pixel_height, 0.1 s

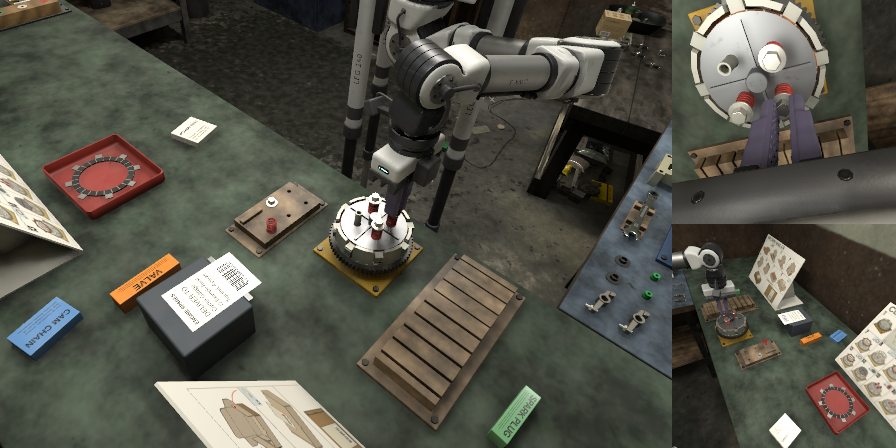R 129 491 490, 0 100 0, 68 0 73, 11. Base. Camera 610, 5 74 67, 100 -7 0

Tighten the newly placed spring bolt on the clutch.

R395204119500561500489 B500500500
